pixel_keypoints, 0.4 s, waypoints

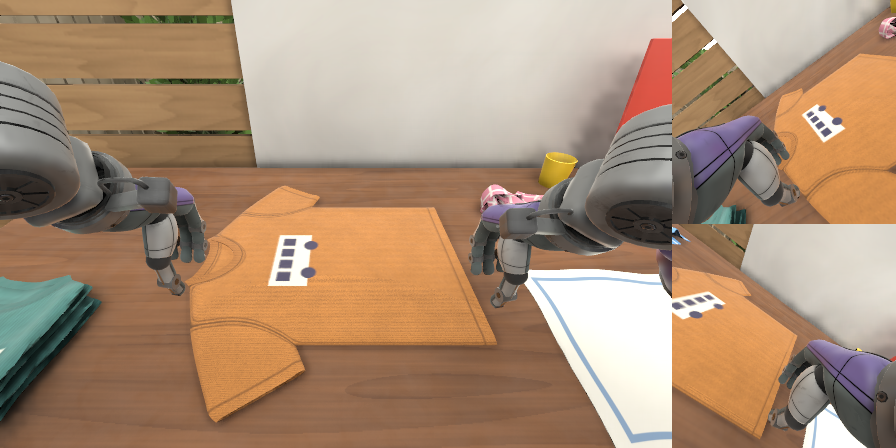R 192 70 396, 0 82 58, 0 -58 82, 38, tips 15 19 124, 21 72 126, 4 73 125, -12 73 122. L -180 52 379, 0 81 58, 0 58 -81, 38, tips 15 -19 124, 21 -72 126, 4 -73 125, -12 -73 122. Base. Head 0 35. Camera 368, 0 -82 -58

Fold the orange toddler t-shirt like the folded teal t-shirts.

R668493531647630534633585518t500505500i500497500m500497500r500499500 L330478551352622551367575534t500495500i500504500m500501500r500501500 B500500500
